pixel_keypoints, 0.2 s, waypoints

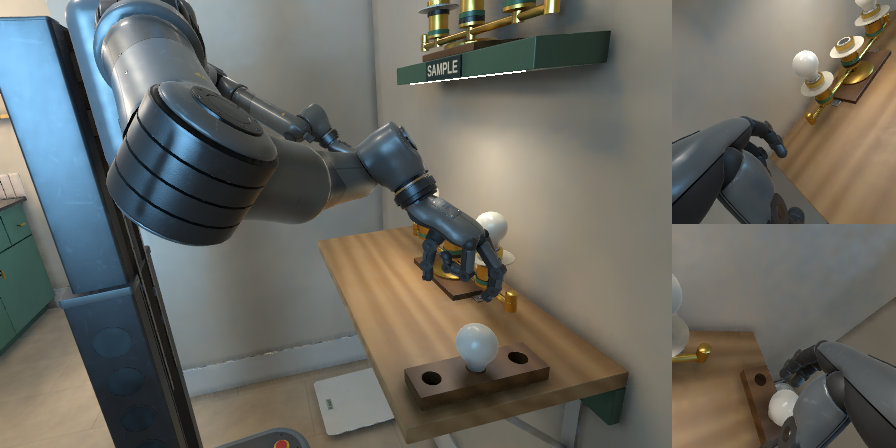R 186 85 569, 8 94 33, 77 15 -62, 79, tips 16 -1 123, 28 94 125, 6 95 125, -13 40 67. L 49 -116 1103, 9 94 32, -99 4 17, 38, tips 17 -9 115, 27 -83 116, 6 -44 75, -13 -40 67. Base. Camera 421, -9 -94 -33

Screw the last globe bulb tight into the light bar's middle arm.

R637500437603603444668632438t500500500i500500500m500500500r500500500 L512379500507441499523439501t500500500i500500500m500500500r500500499
